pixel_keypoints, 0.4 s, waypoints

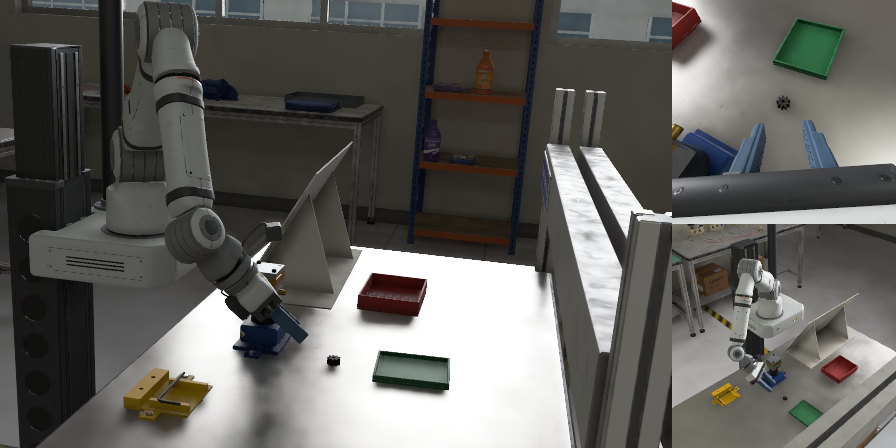R -66 165 1262, 64 66 40, 31 25 -92, 40. Base. Camera 1349, 5 -97 -25

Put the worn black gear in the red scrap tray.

R439602518482661517494682518
